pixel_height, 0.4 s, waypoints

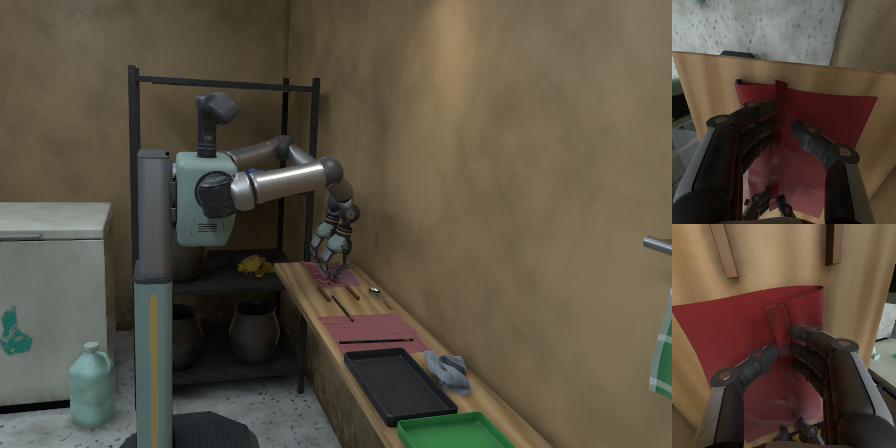R 25 660 2021, -22 97 -7, -94 -23 -24, 10, tips 0 -15 145, 23 13 146, 0 13 147, -23 13 146. L -19 655 2187, -21 98 -7, 93 22 29, 16, tips 0 17 145, 23 -16 146, 0 -16 146, -23 -16 146. Base. Camera 691, 1 23 97, 100 -6 0

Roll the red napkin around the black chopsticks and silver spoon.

R341264064504514480515t500493500i500507500m500508500r500507500 L328249067508481481511t500505500i500496500m500495500r500496500
